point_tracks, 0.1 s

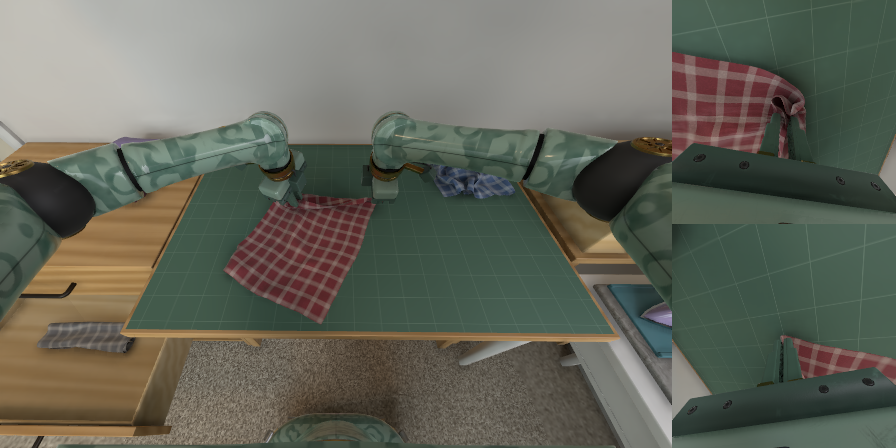R 99 -65 619, -1 39 92, -1 92 -39, 2. L -100 -62 619, 11 41 90, 41 -85 33, 12. Base. Head 0 52. Camera 1280, 0 -62 -78
0: (384.1, 168.0, 0.508)
1: (374.7, 192.8, 0.623)
2: (375.2, 200.6, 0.615)
10: (279.5, 168.3, 0.510)
11: (297.6, 192.6, 0.624)
12: (291.5, 203.2, 0.613)
base: (0.000, 0.000, 0.000)
head: (0.002, 0.901)

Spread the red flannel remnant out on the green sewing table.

0: (384.2, 167.9, 0.509)
1: (374.7, 192.5, 0.624)
2: (375.3, 200.7, 0.614)
10: (279.6, 167.1, 0.512)
11: (298.9, 189.5, 0.628)
12: (290.4, 204.2, 0.613)
head: (0.002, 0.902)
